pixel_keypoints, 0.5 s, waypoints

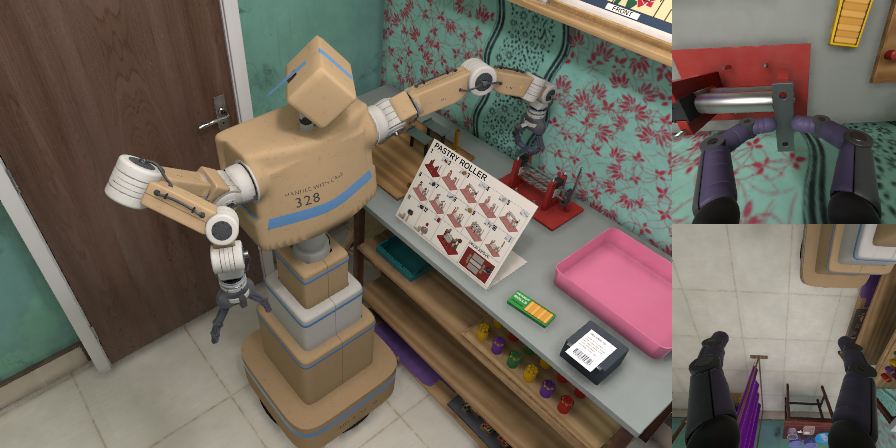R -228 240 1365, 1 72 69, 80 -43 42, 126, tips 0 -74 146, 0 74 147. L 658 -254 1951, 0 72 69, -59 -56 59, 14, tips 0 16 129, 0 -15 130. Base. Camera 1345, -2 -72 -69

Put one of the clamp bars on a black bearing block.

R399599500 L694348502684389500689393504t500492495i500514492 B500500500
